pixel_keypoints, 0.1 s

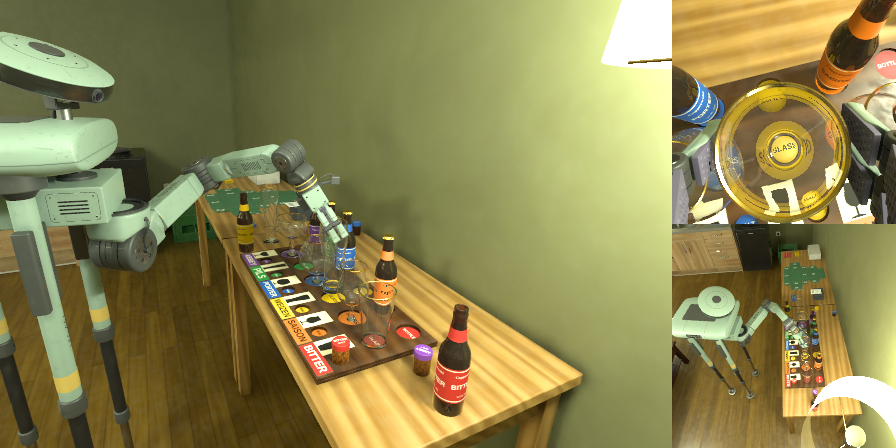R 0 15 1094, 50 78 38, 19 33 -92, 80. Base. Camera 602, 2 -95 -33

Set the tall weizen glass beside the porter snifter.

R477462502496504498502521507 B500500500
